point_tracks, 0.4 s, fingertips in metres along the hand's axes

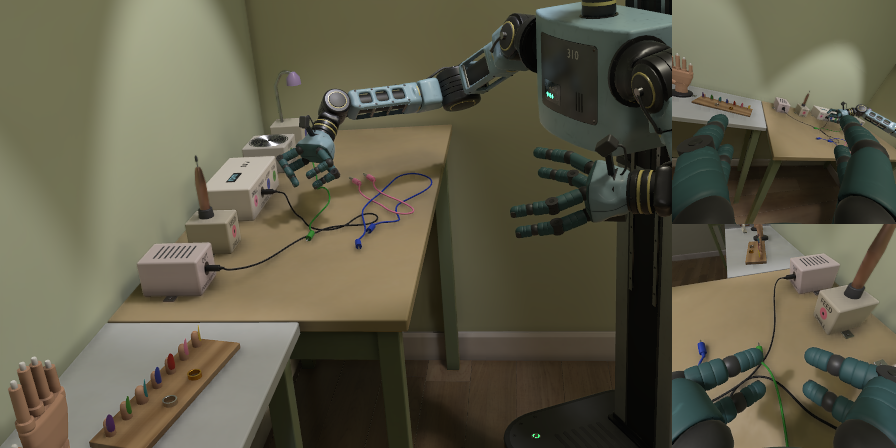R -78 -85 1903, -34 82 -46, -87 -9 48, 35, tips 19 -26 110, 19 26 110, -19 26 110, -19 -26 110. L 282 -46 1242, -87 -2 50, 39 -66 65, 112, tips 19 66 131, 19 -66 131, -19 -66 131, -19 66 131. Base. Camera 1528, -11 -92 -38
0: (318.1, 140.9, 1.958)
1: (309.9, 184.7, 1.890)
2: (288.4, 182.9, 1.916)
3 thumb: (0.019, -0.026, 0.110)
4 index: (0.019, 0.026, 0.110)
5 middle: (-0.019, 0.026, 0.110)
6 ring: (-0.019, -0.026, 0.110)
10: (619.8, 190.7, 1.183)
11: (543.7, 162.0, 1.285)
12: (521.5, 220.8, 1.200)
13 thumb: (0.019, 0.066, 0.131)
14 index: (0.019, -0.066, 0.131)
15 middle: (-0.019, -0.066, 0.131)
16 ring: (-0.019, 0.066, 0.131)
base: (0.000, 0.000, 0.000)

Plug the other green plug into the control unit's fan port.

0: (309.7, 160.8, 1.900)
1: (312.9, 205.3, 1.827)
2: (287.9, 205.4, 1.841)
10: (619.8, 190.9, 1.182)
11: (543.8, 162.2, 1.285)
12: (521.5, 220.9, 1.200)
